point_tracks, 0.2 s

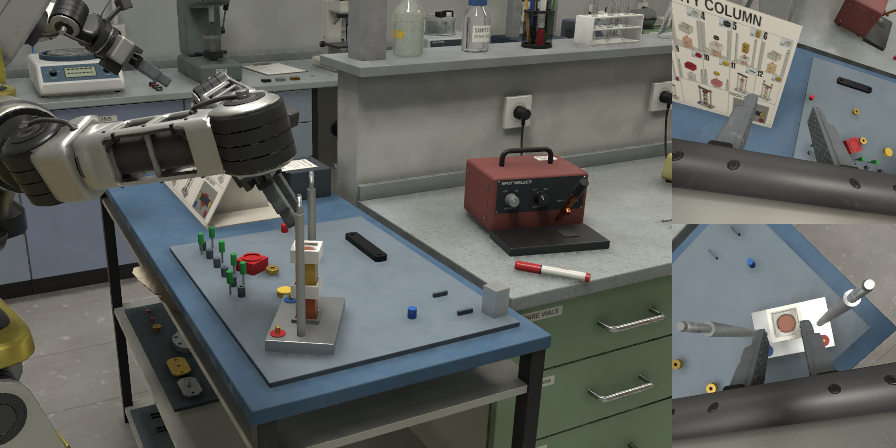R -67 -15 1199, 52 82 23, -11 34 -93, 34. L -359 -298 1576, 68 44 59, 51 30 -81, 54. Base. Camera 607, 0 -94 -34
0: (249.4, 147.4, 1.171)
1: (294.5, 207.5, 1.224)
2: (288.8, 218.8, 1.173)
10: (108.0, 42.3, 1.505)
11: (164.2, 79.3, 1.546)
12: (152.4, 73.8, 1.606)
base: (0.000, 0.000, 0.000)

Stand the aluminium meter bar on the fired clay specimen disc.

0: (262.8, 122.9, 1.154)
1: (307.0, 184.5, 1.210)
2: (303.3, 195.2, 1.160)
10: (108.0, 42.3, 1.505)
11: (164.2, 79.2, 1.546)
12: (152.4, 73.8, 1.606)
